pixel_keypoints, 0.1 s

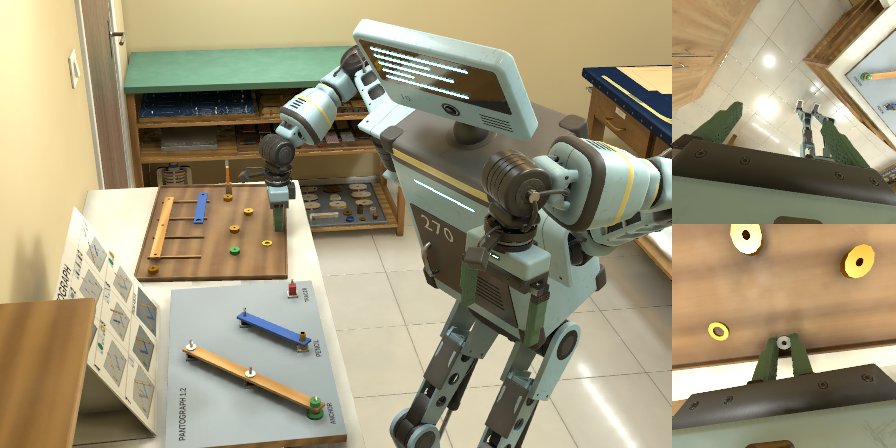R -150 1 2208, -2 88 47, -15 -47 87, 18. L 229 130 1198, -2 88 47, -61 -38 70, 110. Base. Camera 1067, 1 -88 -47

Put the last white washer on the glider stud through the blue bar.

R441428495442494497441486494 B500500500
